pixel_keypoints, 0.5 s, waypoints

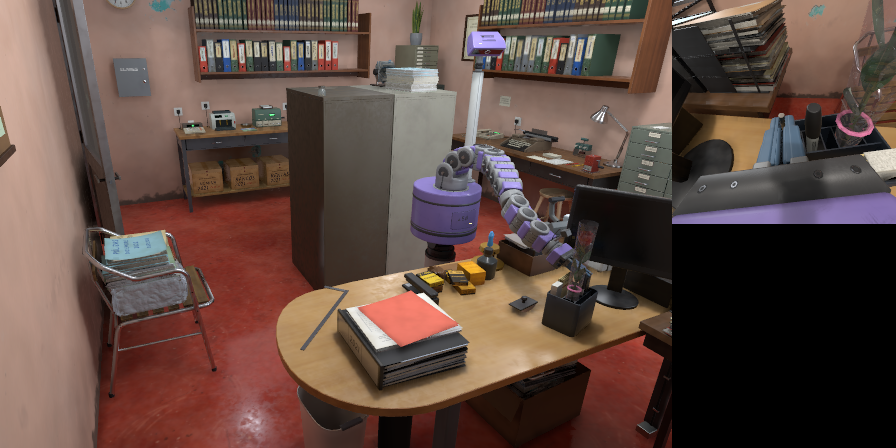R 844 173 1531, 59 64 -49, -76 23 -61, 7. Base. Camera 887, 0 -93 -37

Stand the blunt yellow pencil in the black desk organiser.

R718539500749572503744578497 B500500500
